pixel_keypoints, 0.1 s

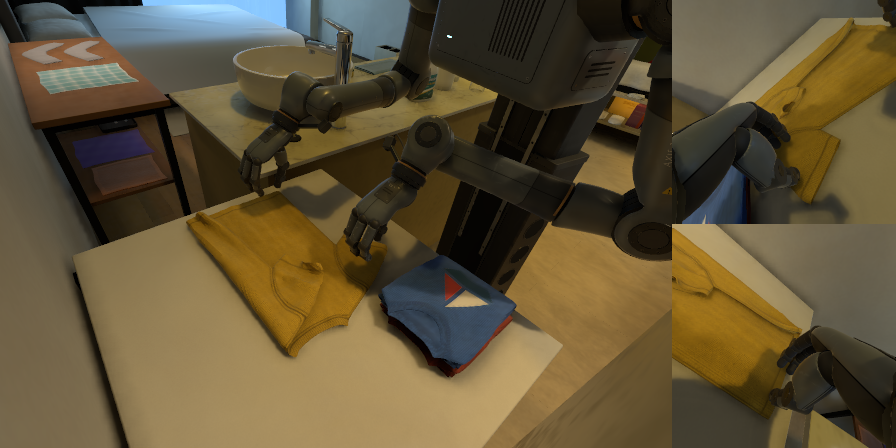R -158 -89 789, -8 77 63, -78 35 -53, 32, tips 16 22 124, 26 71 125, 6 71 125, -15 72 121. L 62 32 666, -7 77 63, 77 -36 52, 39, tips 16 -19 124, 26 -75 125, 6 -75 124, -15 -75 121. Base. Camera 1274, 6 -77 -64

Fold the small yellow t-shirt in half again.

R433372512445438511426447512t500500500i500499500m500500500r500499500 L543448516546513517522533513t500500500i500500500m500501500r500500500 B500500500
